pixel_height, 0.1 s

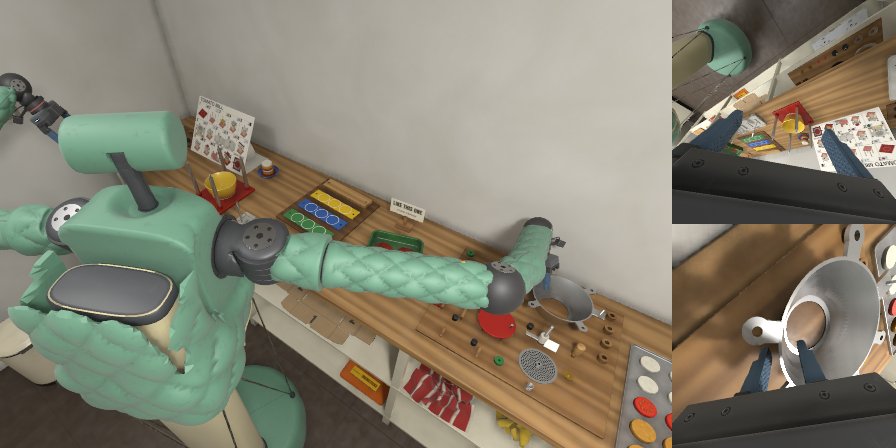R 705 1032 745, 22 89 -39, 44 -45 -77, 36. L -971 673 1156, 42 91 5, -12 0 99, 110. Base. Camera 1098, -1 70 71, 100 1 0

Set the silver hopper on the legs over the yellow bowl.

R539283066500500500464 L072135425500500500500 B500500500
